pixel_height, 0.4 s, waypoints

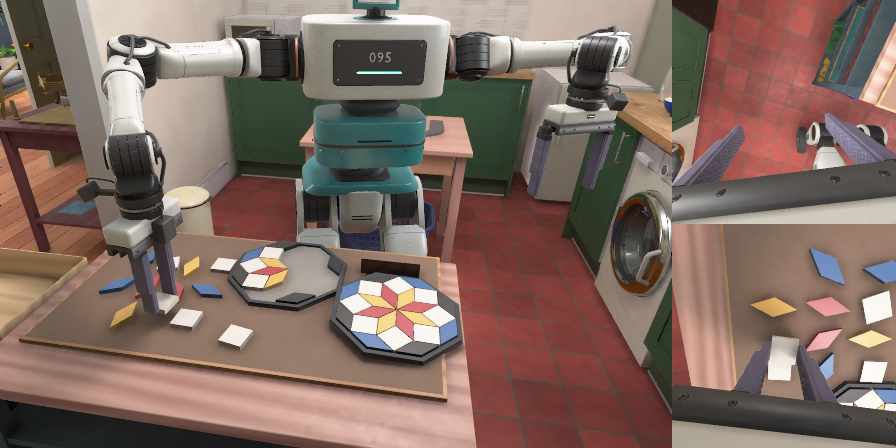R -298 494 642, 0 100 0, 29 0 96, 41. L 475 378 881, 0 100 0, -96 0 -29, 128. Base. Camera 545, 1 48 88, 100 -1 0

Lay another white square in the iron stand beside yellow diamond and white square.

R253280053500556500495 L561185166 B500500500
